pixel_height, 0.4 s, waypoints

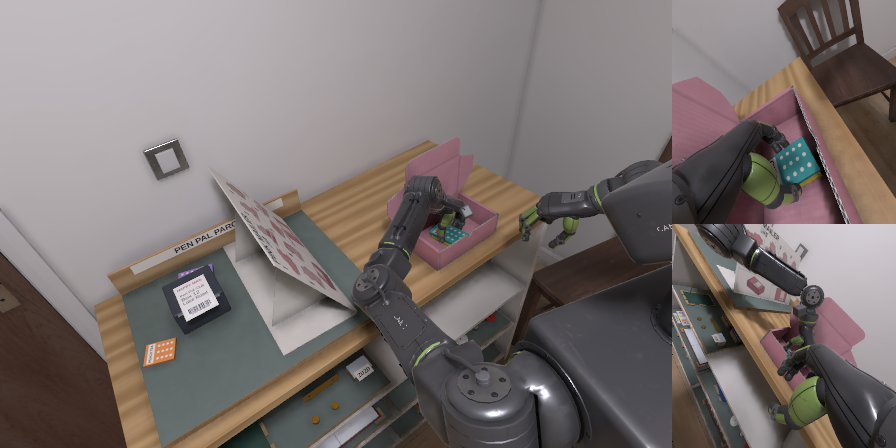R 379 656 643, -17 98 9, -88 -19 44, 40, tips 15 19 124, 24 74 125, 7 74 126, -10 40 66, -22 39 60. L 221 760 799, -1 100 0, -72 -1 -70, 54, tips 15 -12 124, 24 -81 125, 6 -81 125, -10 -43 56, -22 -42 51. Base. Camera 785, -8 66 75, 99 12 0

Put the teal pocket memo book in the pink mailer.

R539237129500500500501t500500500m500500500r500500500l500500500 L449230028500500500499t500501500i500499500m500499500r500500500l501501501 B500500500
